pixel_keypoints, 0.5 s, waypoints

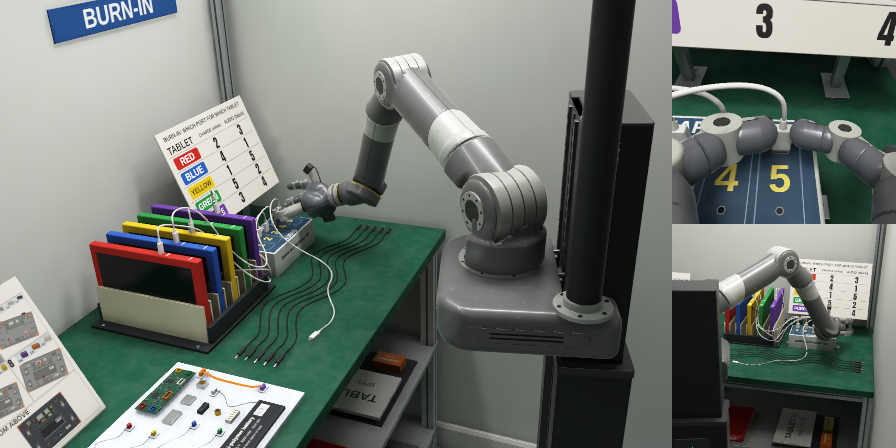R -152 -43 1929, -83 17 53, 43 -41 81, 8, tips 0 -17 159, 30 95 176, 0 14 161, -30 95 176. Base. Camera 854, -6 -91 -41

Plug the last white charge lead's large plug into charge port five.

R481469503444483505447479501t500515490i500500500m500476484r500500500 B500500500
